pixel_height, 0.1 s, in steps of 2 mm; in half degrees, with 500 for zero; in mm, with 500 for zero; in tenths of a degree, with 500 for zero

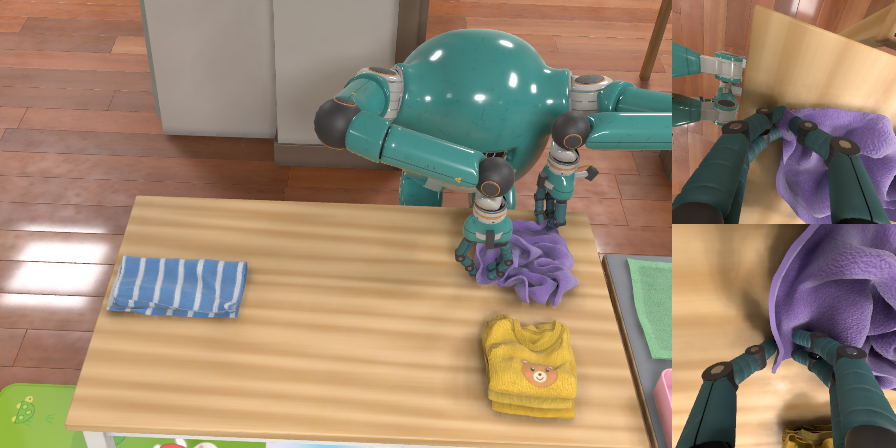R 309 1193 1158, 5 100 0, 100 -5 -4, 16, tips 0 -17 146, 12 17 146, -12 16 146. L 464 1195 1302, 0 100 0, 20 0 -98, 0, tips 0 12 145, 12 -3 148, -12 -6 147. Base. Camera 1993, 1 68 73, 100 -2 0

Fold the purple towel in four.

R482270398500500501493t500505500i500496501m500496501 L547221398501500500500t500489496i500511495m500509496 B500500500
